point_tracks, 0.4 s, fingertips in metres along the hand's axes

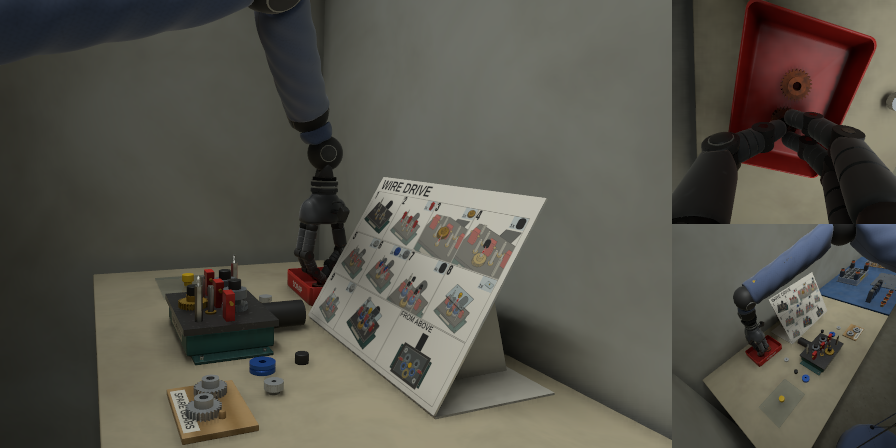R -31 107 1240, -3 99 14, -85 5 -52, 0, tips 0 -9 175, 15 10 177, -15 8 177. Camera 323, 3 -99 -14
0: (322.5, 217.8, 1.223)
1: (324.9, 270.7, 1.245)
2: (317.1, 271.6, 1.235)
3 thumb: (0.000, -0.009, 0.175)
4 index: (0.015, 0.010, 0.177)
5 middle: (-0.015, 0.008, 0.177)

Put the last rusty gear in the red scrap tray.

0: (322.5, 218.1, 1.223)
1: (327.3, 270.8, 1.248)
2: (314.6, 272.1, 1.231)
3 thumb: (0.000, -0.020, 0.177)
4 index: (0.015, 0.016, 0.178)
5 middle: (-0.015, 0.016, 0.178)
